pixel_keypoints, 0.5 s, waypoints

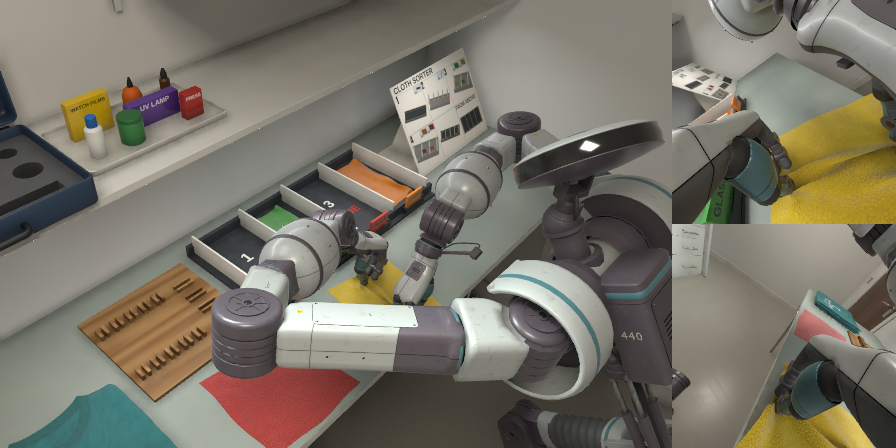R 177 228 1487, -2 78 63, -67 46 -59, 0, tips 20 47 155, 30 67 156, 6 66 156. L 83 134 1601, -2 77 64, -67 47 -58, 12, tips 21 -42 154, 30 -75 154, 6 -75 155. Base. Camera 1131, 2 -78 -63

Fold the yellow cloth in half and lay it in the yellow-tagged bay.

R578588501575638501570645501t504534486i499479491m501488494 L533525500525585497537569503t500510499i500495500m500497500 B500500500
